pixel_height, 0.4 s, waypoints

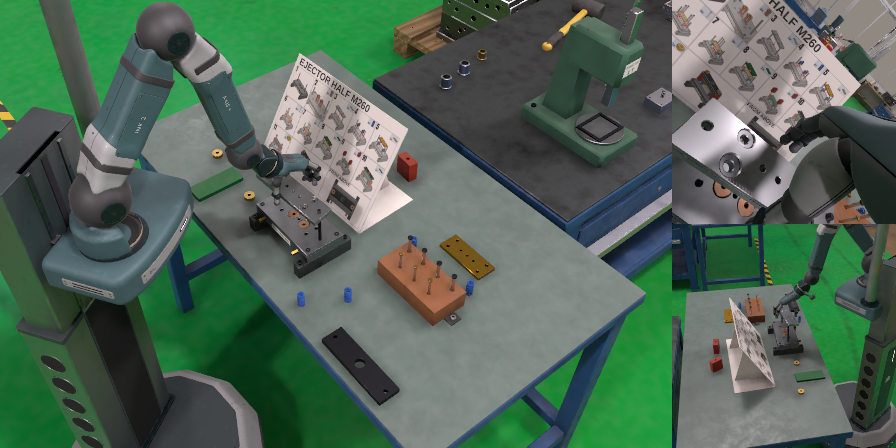R -105 1236 1293, 7 100 5, 79 -8 61, 88, tips 15 -5 124, 24 98 125, 6 98 125. Base. Camera 1411, 0 72 69, 100 1 0

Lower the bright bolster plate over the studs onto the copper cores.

R294188175500500500468t500517500i500483500m500482500 B500500500
